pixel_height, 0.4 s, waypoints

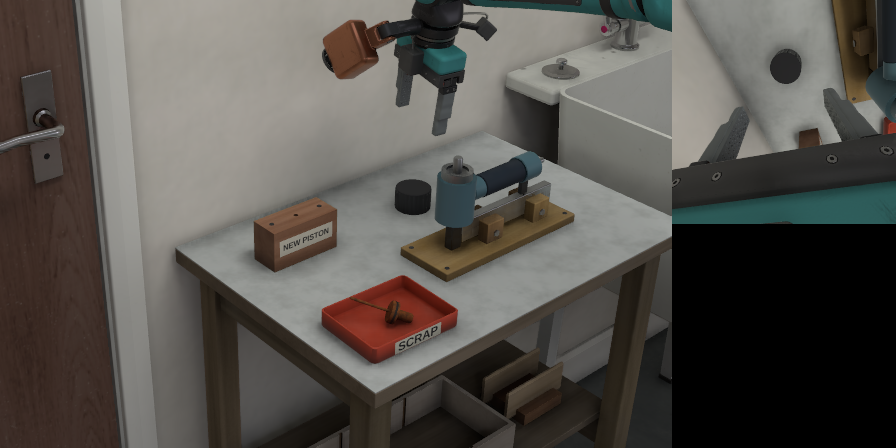R 138 684 1548, -8 99 10, 54 13 -83, 83. Camera 854, 1 49 87, 100 -1 0

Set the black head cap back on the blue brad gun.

R413183041489473490500
